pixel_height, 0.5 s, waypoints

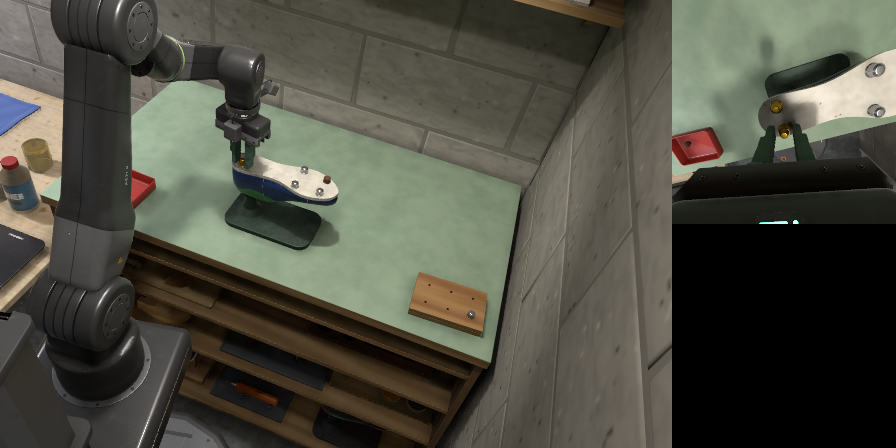R -108 785 956, 0 100 0, 86 0 -52, 24. Base. Camera 962, 9 71 70, 99 -13 0

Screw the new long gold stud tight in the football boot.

R242159176500500500476 B500500500
